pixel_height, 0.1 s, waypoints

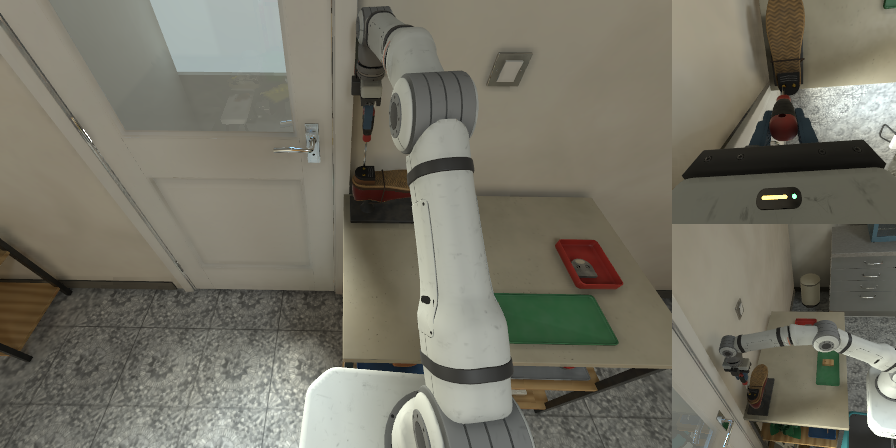R 82 471 749, 0 100 2, -1 2 -100, 31. Base. Head 5 50. Camera 820, 0 77 64, 100 0 0

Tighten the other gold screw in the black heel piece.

R366119349500395497491 B499500500 E500499
